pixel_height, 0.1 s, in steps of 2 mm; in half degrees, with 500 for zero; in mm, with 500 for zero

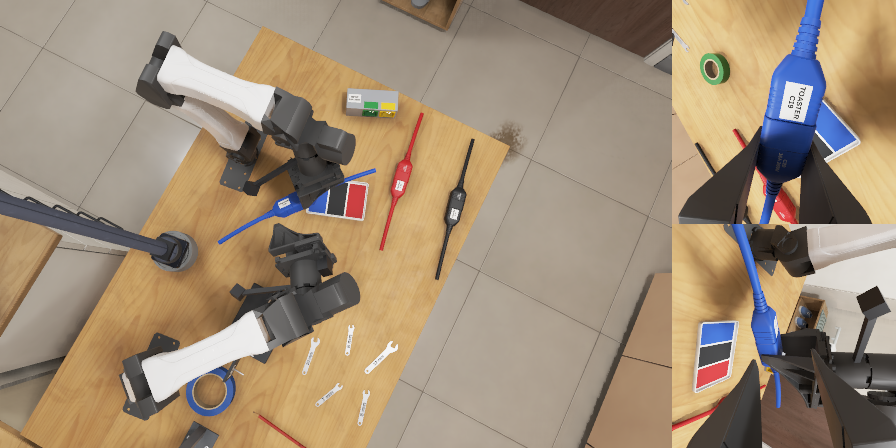R -107 824 97, -10 48 87, -34 -84 42, 48. L -74 886 185, 15 91 -39, -36 41 84, 38. Camera 1916, 0 99 14, 100 0 0

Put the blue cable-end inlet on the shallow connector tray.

R278235546500500501500 L314197511514526497490
